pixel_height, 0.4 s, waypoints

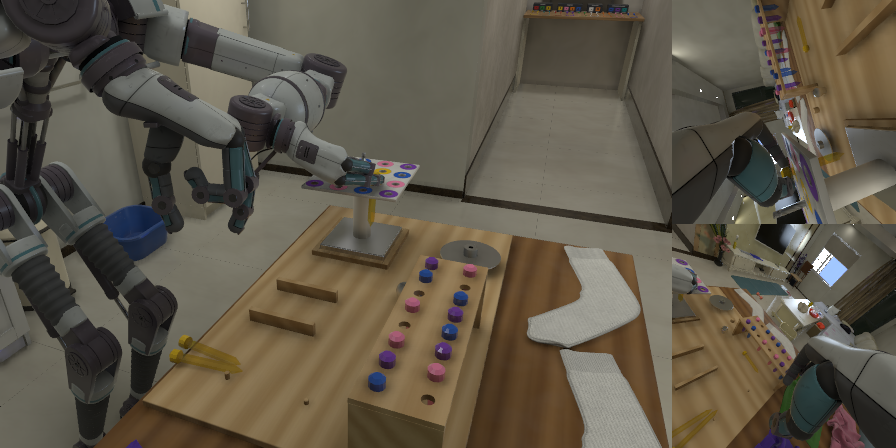R -151 266 539, -2 100 -10, 100 2 -2, 31, tips 21 22 153, 22 93 155, 9 54 93. L 64 378 951, 79 38 48, -52 0 85, 8, tips 22 -38 153, 24 -77 155, 9 -56 78. Base. Camera 571, 0 45 89, 100 1 0

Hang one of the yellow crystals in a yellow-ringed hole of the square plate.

R184258218473454501485t500509500i501489500m500500500 L371140258495498510510t500507500i499492500m500500502 B500500500
